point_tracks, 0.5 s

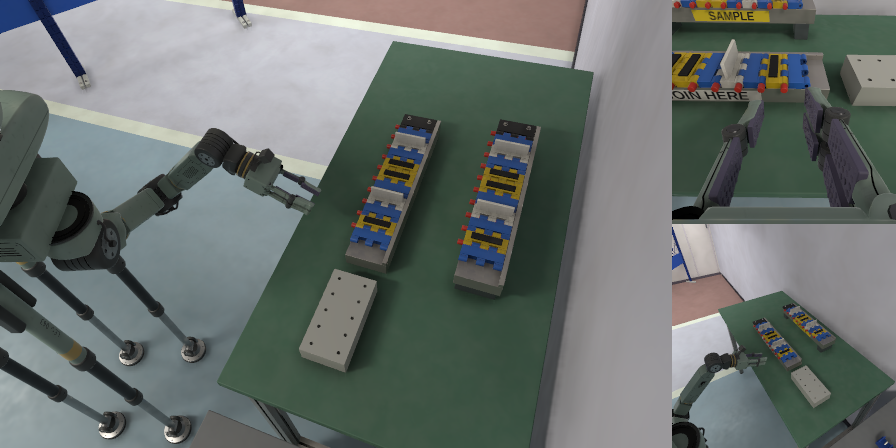R -64 -61 1194, 88 46 8, -36 78 -52, 39. Base. Camera 1035, -9 -58 -81
0: (261.9, 172.7, 1.185)
1: (312.6, 187.4, 1.209)
2: (302.9, 206.2, 1.179)
base: (0.000, 0.000, 0.000)

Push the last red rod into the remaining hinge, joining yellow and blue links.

0: (258.4, 170.1, 1.182)
1: (310.5, 182.8, 1.210)
2: (298.0, 206.4, 1.172)
